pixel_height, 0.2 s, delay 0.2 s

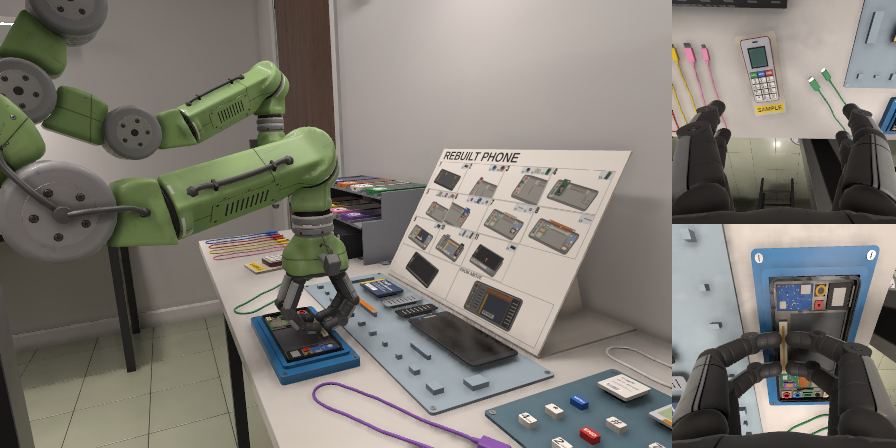R -40 283 617, 0 100 0, -93 0 -37, 3, tips 18 -9 130, 18 9 130, -18 9 131, -18 -10 130. L -145 130 997, 0 100 0, 36 0 -93, 126, tips 18 74 147, 18 -74 147, -18 -74 147, -18 74 147. Base. Camera 303, -1 19 98, 100 5 0

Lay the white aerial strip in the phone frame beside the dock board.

R318328020500500500503t500498500i500502500m500502500r500498500 L275197173 B500500500
